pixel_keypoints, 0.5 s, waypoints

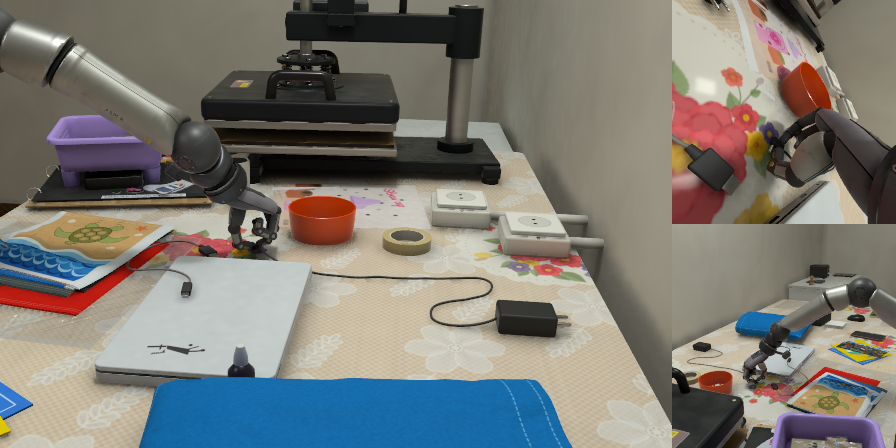R -122 40 1085, 0 95 32, 81 -19 56, 3, tips 14 27 90, 15 47 92, 5 38 53, -8 36 47. Camera 430, 2 -94 -35

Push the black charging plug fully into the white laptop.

R412426496412542497419536499t501506498i501493497m500500500r500500500
